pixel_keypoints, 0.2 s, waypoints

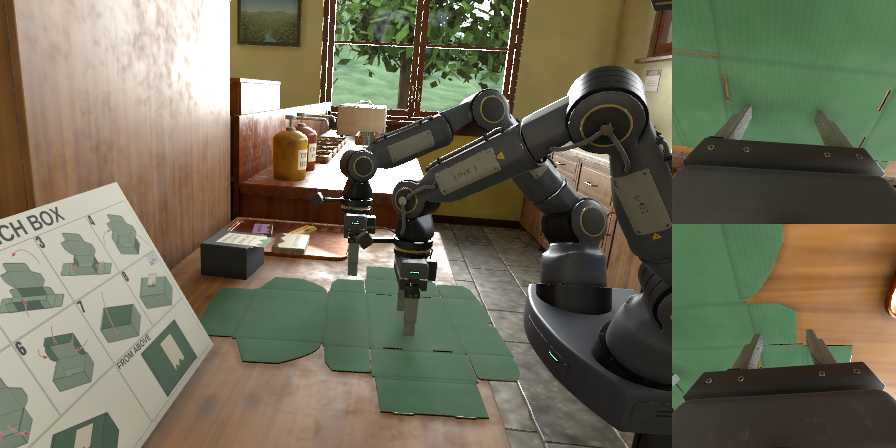R 37 93 1113, -5 98 18, 3 -18 98, 63. L 128 169 918, -5 96 26, 2 -26 97, 92. Base. Camera 419, 5 -96 -26

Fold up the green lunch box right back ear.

R518481500 L573554503564627503571668503 B500500500
